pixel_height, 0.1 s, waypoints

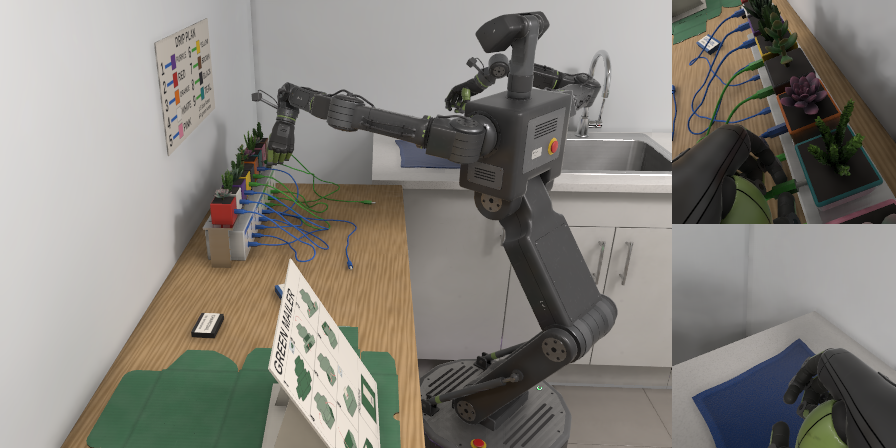R 405 568 2193, -37 90 -21, -49 0 87, 9, tips 17 30 106, 18 64 108, 7 44 74, -10 40 66, -21 39 60. L -208 637 1846, -30 93 20, -1 -21 98, 2, tips 18 -34 106, 19 -57 108, 6 -45 62, -10 -43 56, -22 -42 50. Base. Camera 764, 0 41 91, 100 1 0

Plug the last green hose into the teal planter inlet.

R451112195501500501501t500500500i500500500m500500500r500500500l500500500 L267164129500501501498t501495498i501506497m500500500r500501500l500500500 B500500500
